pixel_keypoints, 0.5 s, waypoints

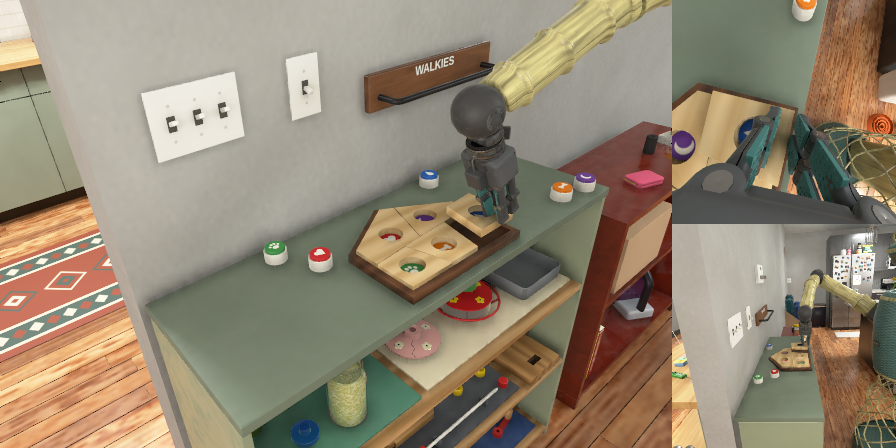R 315 -34 982, 37 64 67, 60 39 -70, 21. Base. Camera 582, -5 -85 -52

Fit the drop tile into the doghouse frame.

R650420511654481506669490513 B500500500
